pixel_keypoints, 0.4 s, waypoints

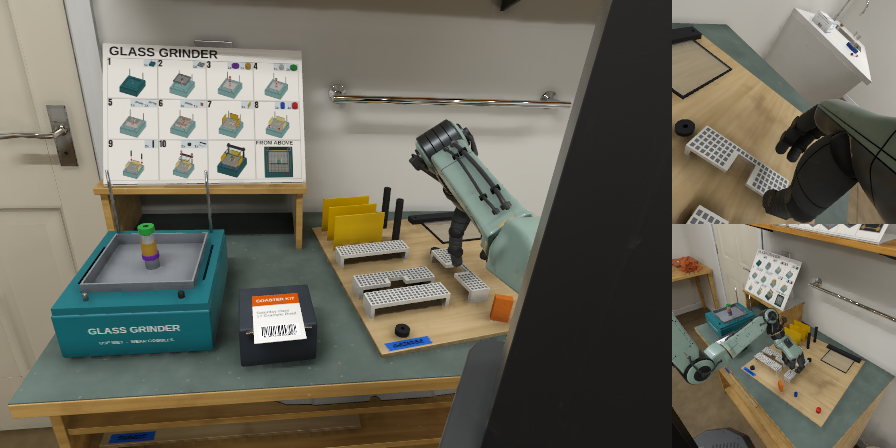R 271 64 850, -5 90 44, 95 -9 29, 50, tips 19 21 149, 31 90 150, 8 90 150, -13 48 80. Base. Camera 509, 5 -90 -44

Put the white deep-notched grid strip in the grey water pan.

R644491521615575521649567521t500500500i500500500m500501500r500500500 B500500500
